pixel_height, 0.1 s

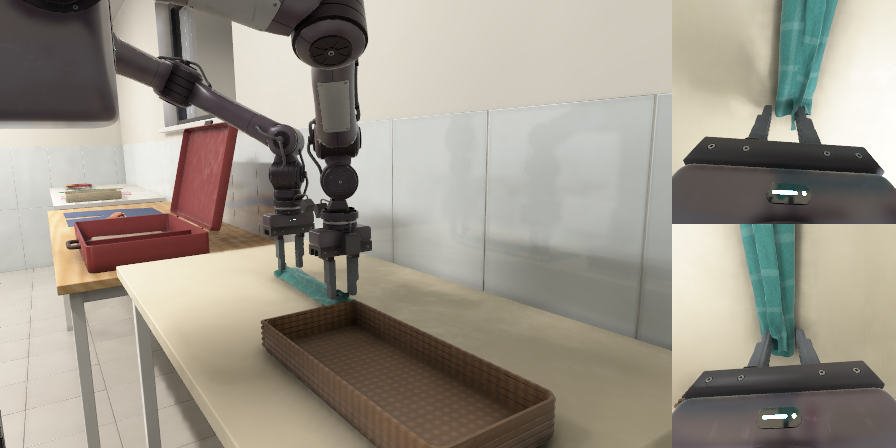R 4 273 884, 0 100 -1, 86 0 50, 34. L -114 273 1106, 0 100 0, -86 0 -51, 34. Base. Camera 302, 0 16 99, 100 3 0

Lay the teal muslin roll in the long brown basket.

R347283038 L294257039 B500500500
